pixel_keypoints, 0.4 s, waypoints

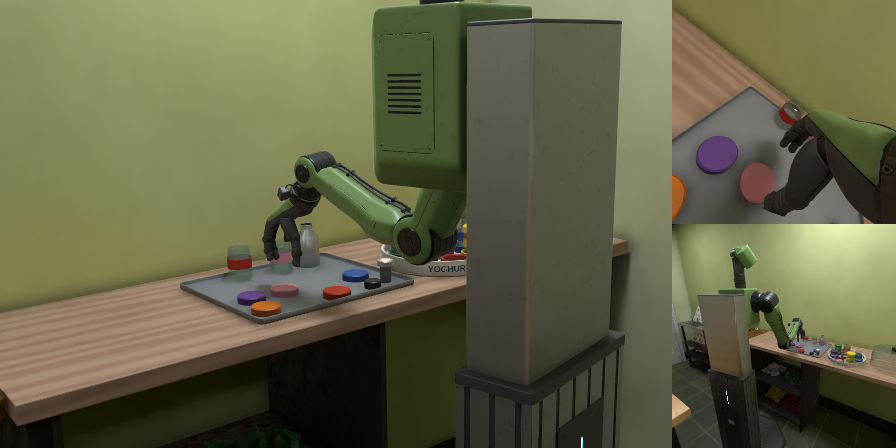R -110 71 1690, 4 98 21, -63 -14 76, 68, tips 15 6 124, 23 88 126, 6 88 125, -10 40 66. Base. Camera 496, -3 -98 -21

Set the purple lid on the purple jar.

R411487470432577473398568467t500500500i500500500m500500500r500500499 B500500500
